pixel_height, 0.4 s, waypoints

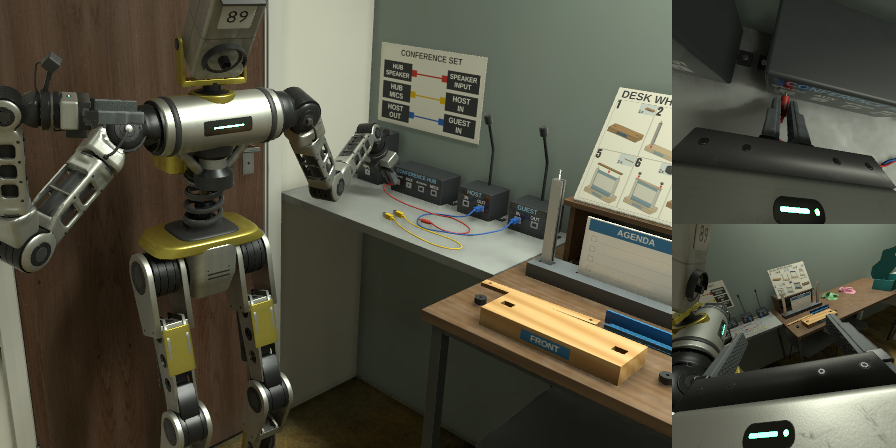R -347 284 1281, 94 7 33, 34 -4 -94, 110. L 202 690 2252, 42 81 40, 70 -1 -72, 11. Base. Camera 737, 1 35 94, 100 -3 0

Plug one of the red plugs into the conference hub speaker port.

R133111454500500500500 L395178048502498498489 B500500500
